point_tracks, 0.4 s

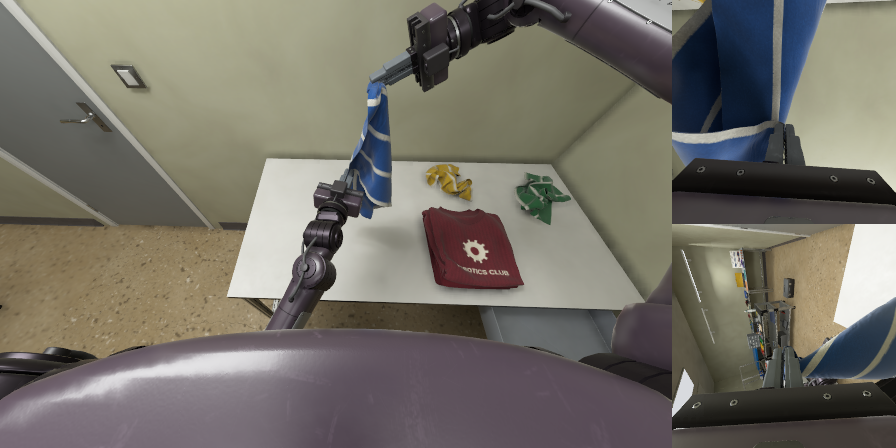R 78 -270 422, -89 36 27, 42 42 80, 3. L 34 -130 593, 29 -76 58, -96 -24 16, 2. Base. Head 0 57. Camera 1636, 0 -54 -84
0: (441.5, 42.4, 0.389)
1: (374.9, 73.8, 0.413)
2: (378.2, 85.1, 0.431)
10: (334.6, 206.2, 0.523)
11: (343.8, 172.9, 0.594)
12: (351.8, 174.6, 0.591)
base: (0.000, 0.000, 0.000)
head: (0.001, 1.001)

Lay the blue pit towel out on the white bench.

0: (445.0, 44.8, 0.386)
1: (376.9, 75.2, 0.415)
2: (379.9, 85.5, 0.431)
10: (330.9, 205.0, 0.520)
11: (341.2, 172.5, 0.593)
12: (348.6, 174.4, 0.591)
